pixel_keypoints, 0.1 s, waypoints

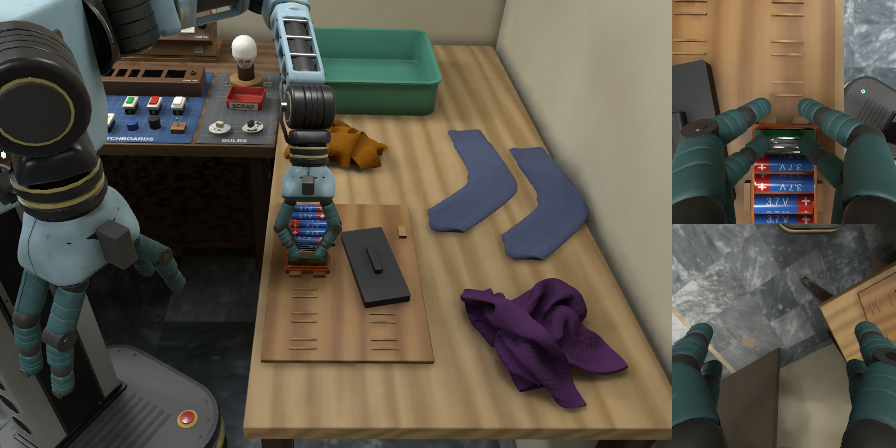R -201 82 506, -3 76 65, 50 -55 67, 112, tips 19 -66 131, 19 66 131, -19 66 131, -19 -66 131. L -45 39 916, -2 98 20, -100 -1 -3, 21, tips 19 19 131, 19 -18 131, -19 -21 131, -19 21 131. Base. Camera 691, 3 -76 -65

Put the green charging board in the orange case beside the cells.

R236481499211718499325570499 L472433515458543512485544512t500500500i500499500m500512496r500487496 B500500500
